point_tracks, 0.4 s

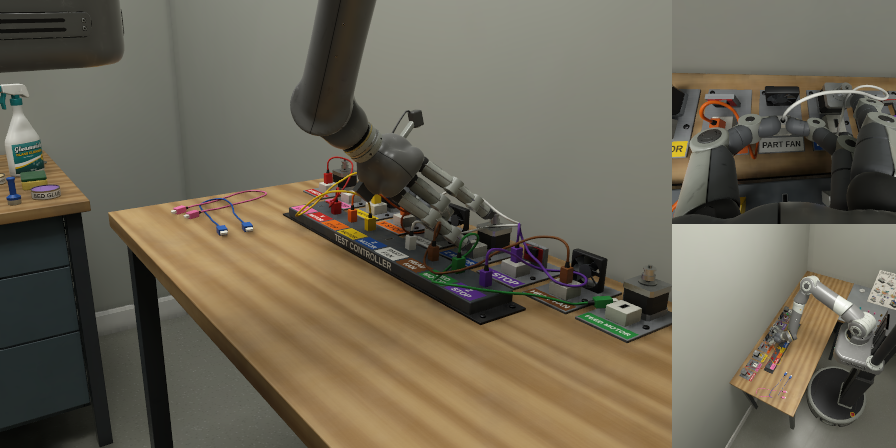R 168 -19 1092, 67 56 49, 45 22 -87, 5, tips 0 -16 159, 30 95 176, 0 12 161, -30 95 176. Base. Camera 378, -1 -95 -31
0: (390.1, 168.6, 1.033)
1: (430.9, 210.0, 1.103)
2: (439.6, 213.1, 1.081)
3: (0.000, -0.016, 0.159)
4: (0.030, 0.095, 0.176)
5: (0.000, 0.012, 0.161)
6: (-0.030, 0.095, 0.176)
base: (0.000, 0.000, 0.000)

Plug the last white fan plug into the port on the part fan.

0: (392.8, 177.6, 1.037)
1: (433.4, 218.6, 1.106)
2: (440.4, 221.4, 1.089)
3: (0.000, 0.011, 0.139)
4: (0.030, 0.095, 0.177)
5: (0.000, -0.028, 0.126)
